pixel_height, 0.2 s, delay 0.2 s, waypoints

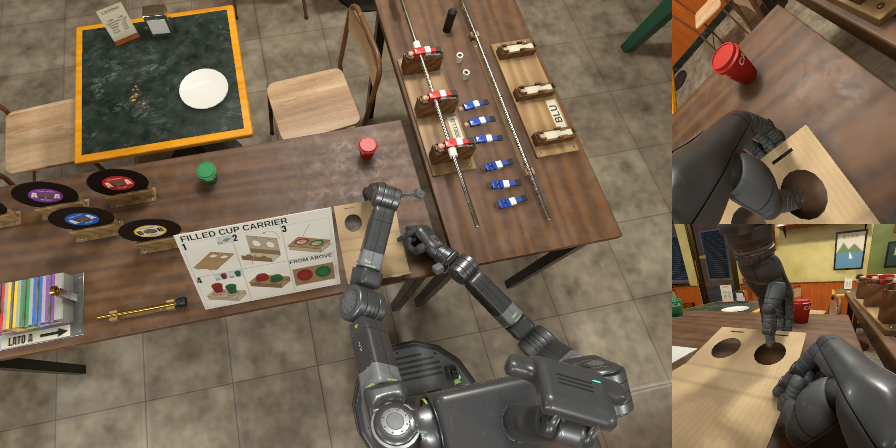R 216 1346 461, -74 66 15, -13 -36 92, 0, tips 21 44 80, 17 47 124, 6 43 75, -10 40 66, -22 39 60. L 153 1322 564, 3 98 -21, 12 -21 -97, 45, tips 15 -17 124, 21 -78 125, 4 -77 125, -13 -77 122, -28 -78 109. Base. Camera 1357, 1 93 36, 100 -1 0

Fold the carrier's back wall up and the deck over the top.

R399239004499500498500t501500500i499503501m500500500r500500500l500500500 L383211082516499502499t500500500i500503500m500500500r500501500l500500500 B500500500
